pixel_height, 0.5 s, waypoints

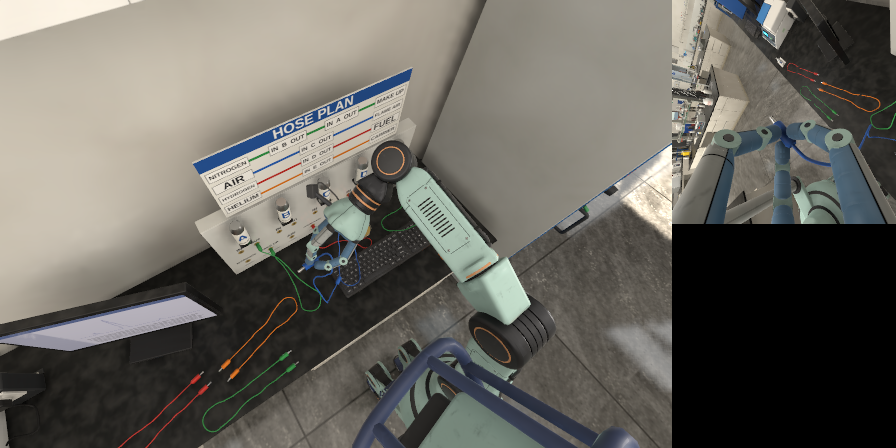R -39 594 227, -61 61 -51, 47 79 38, 10, tips 0 -12 144, 12 5 144, -12 5 143. Base. Camera 1216, 1 89 46, 100 -1 0

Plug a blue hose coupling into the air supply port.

R318255598500503499490t500501499i484498491m516498492 B500500500
